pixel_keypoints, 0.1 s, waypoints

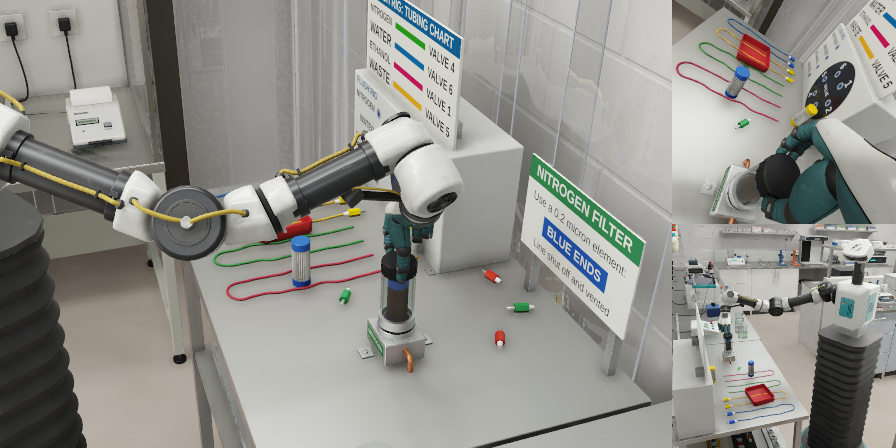R 97 59 1282, -1 86 51, -9 -51 86, 47, tips 17 15 124, 24 77 126, 6 77 126, -10 43 56, -22 42 51. Base. Camera 865, 0 -86 -51

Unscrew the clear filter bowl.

R566454499565571504560543494t499507499i499496499m500496499r500500500l501499501 B500501500
